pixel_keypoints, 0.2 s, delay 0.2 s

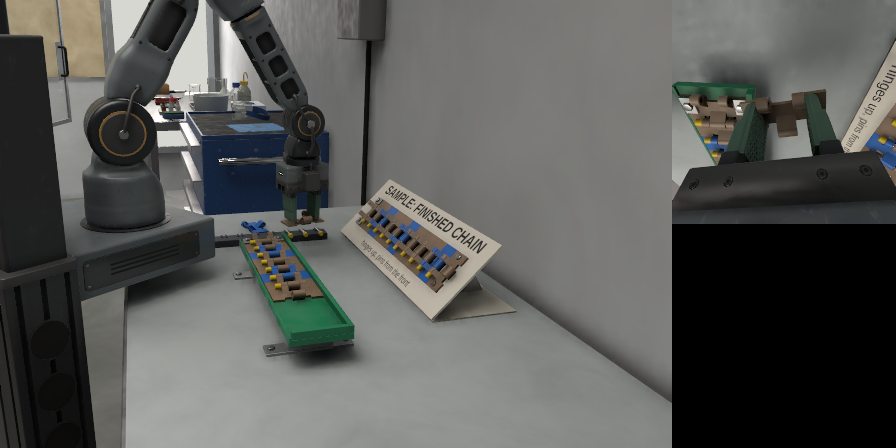R -70 -24 1296, -3 95 30, 86 -13 49, 41. Base. Camera 459, 2 -96 -29

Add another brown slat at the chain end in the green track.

R466410398453506403478502398 B500500500
